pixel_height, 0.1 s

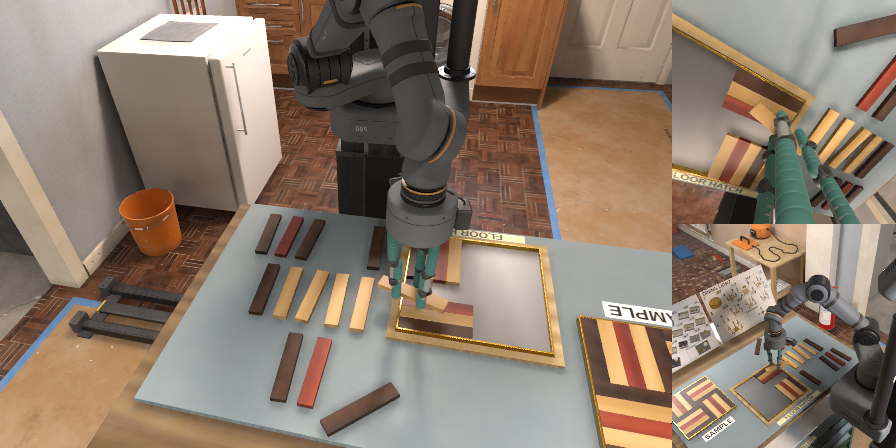R 105 601 545, -2 100 -1, -52 -1 -86, 35. Base. Camera 667, -2 64 77, 100 4 0

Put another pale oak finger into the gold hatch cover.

R435284061501473499490 B500500500
